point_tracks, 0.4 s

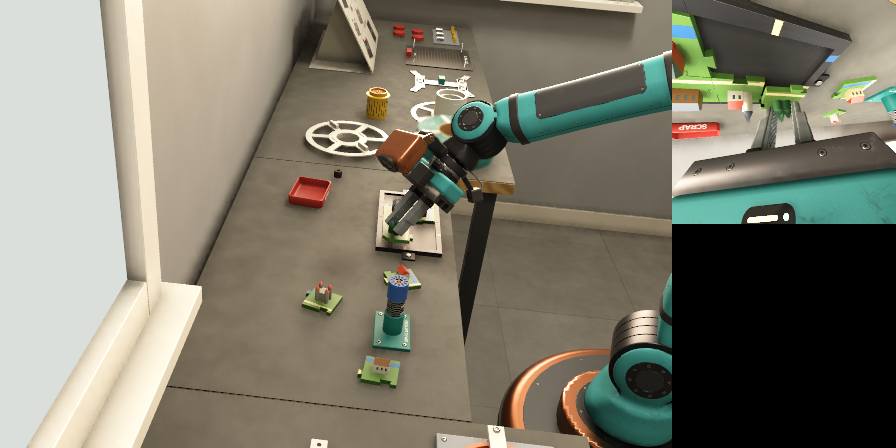R 111 0 1276, -65 75 12, 42 49 -77, 21. Camera 685, 7 -86 -51
0: (440.2, 173.0, 1.262)
1: (390.5, 217.7, 1.291)
2: (401.6, 228.7, 1.260)

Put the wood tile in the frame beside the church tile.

0: (439.8, 175.6, 1.264)
1: (392.9, 222.9, 1.286)
2: (398.3, 228.3, 1.270)
